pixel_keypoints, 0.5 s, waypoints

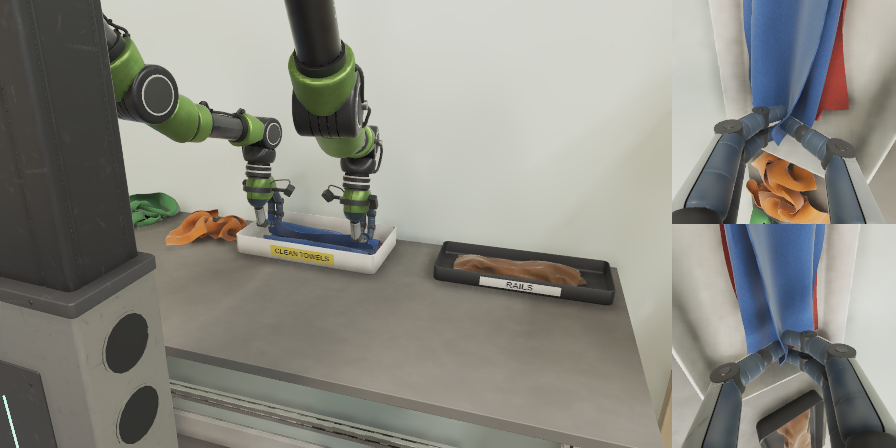R 66 27 1309, 17 68 71, 33 -72 61, 0, tips 0 -6 143, 12 6 145, -12 5 145. L -157 -5 1394, 17 68 71, -34 72 -61, 0, tips 0 5 143, 12 -6 145, -12 -6 145. Base. Camera 566, 0 -93 -37

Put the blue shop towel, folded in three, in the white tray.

R520462499525522498527512498t500505498i500497499m500496498 L424444499434503497438491500t500495498i500504498m500504498 B500500500
